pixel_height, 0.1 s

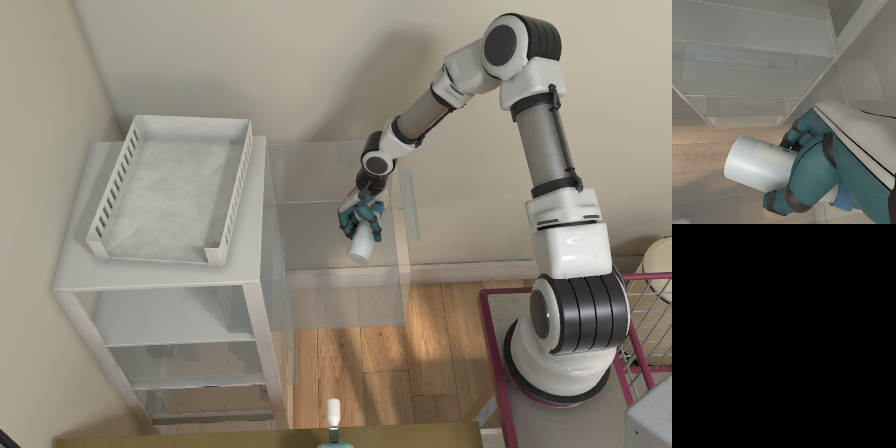R 37 1223 933, 31 89 -34, -79 44 43, 48, tips 15 12 125, 21 75 126, 4 75 125, -12 74 122. Camera 1260, -2 78 62, 100 2 0

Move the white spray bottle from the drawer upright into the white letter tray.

R363234038500500500483t502529494i500487497m500495498r500496499
